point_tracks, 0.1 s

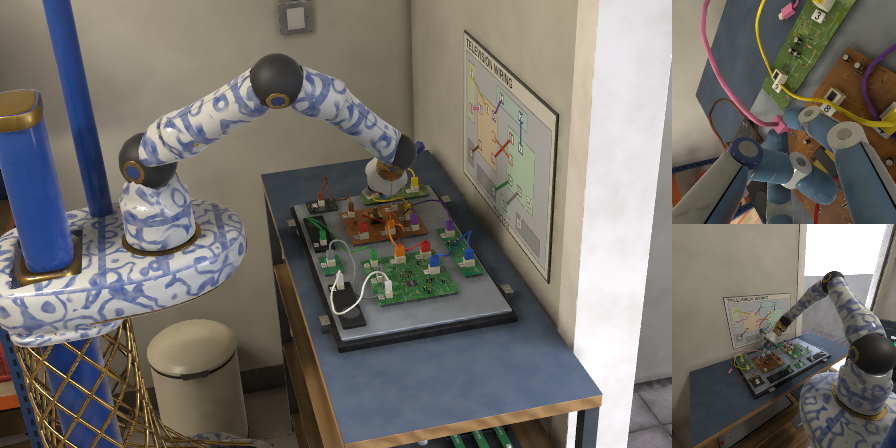R 97 -82 2088, -10 24 97, 18 96 -21, 17, tips 0 28 102, 11 1 149, -9 -1 147. Base. Camera 1053, -6 -87 -49
0: (386.7, 170.9, 1.972)
1: (376.7, 178.7, 2.092)
2: (379.8, 194.3, 2.084)
3: (0.000, 0.028, 0.102)
4: (0.011, 0.001, 0.149)
5: (-0.009, -0.001, 0.147)
base: (0.000, 0.000, 0.000)

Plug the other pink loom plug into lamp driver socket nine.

0: (386.5, 170.5, 1.973)
1: (377.3, 181.9, 2.091)
2: (379.6, 191.1, 2.086)
3: (0.000, 0.028, 0.101)
4: (-0.001, -0.001, 0.143)
5: (0.003, -0.002, 0.141)
